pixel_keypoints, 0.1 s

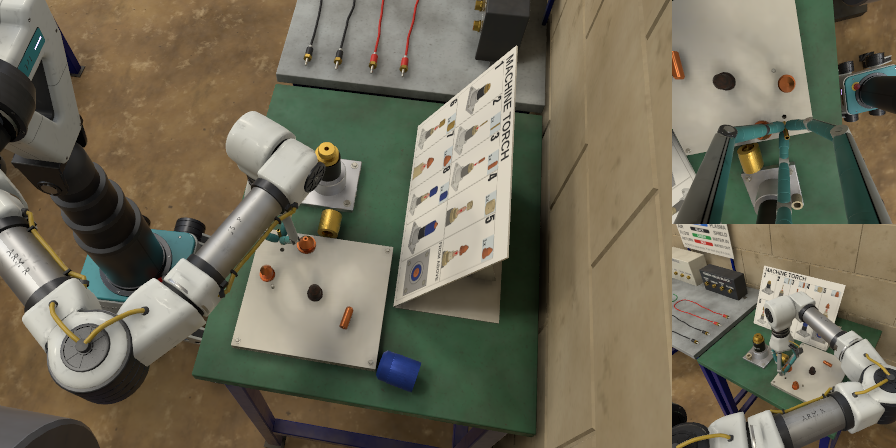R -103 24 1142, 3 48 88, -62 -68 39, 3, tips 0 -6 199, 8 4 199, -8 5 199. Camera 1912, -2 -48 -88

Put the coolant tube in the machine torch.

R448413473458473476452463474t500504499i496498499m505497498
